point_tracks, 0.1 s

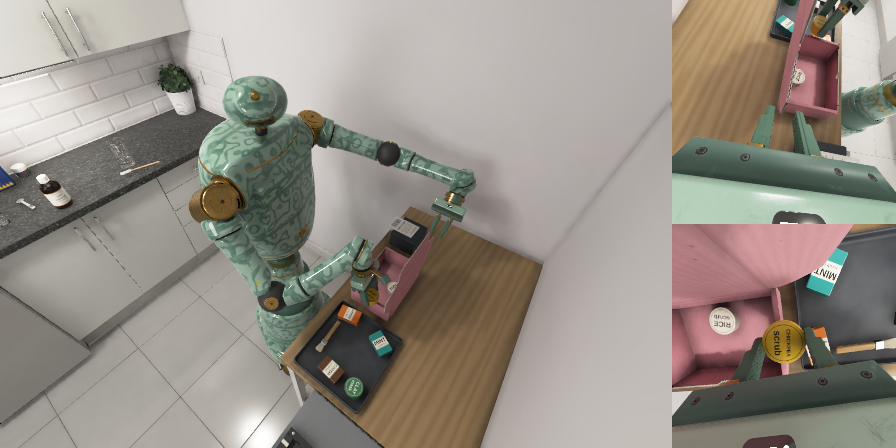R 116 237 1014, 23 77 60, -52 61 -59, 54. L 364 35 1101, -43 90 12, -80 -44 42, 26. Base. Camera 1003, -1 -70 -71
0: (363.5, 269.6, 0.942)
1: (374.6, 285.8, 1.036)
2: (364.4, 302.5, 0.992)
10: (450.9, 202.7, 1.086)
11: (429.4, 229.7, 1.111)
12: (441.3, 235.5, 1.092)
base: (0.000, 0.000, 0.000)

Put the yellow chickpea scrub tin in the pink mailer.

0: (368.6, 254.6, 0.977)
1: (378.7, 272.2, 1.069)
2: (368.7, 286.6, 1.029)
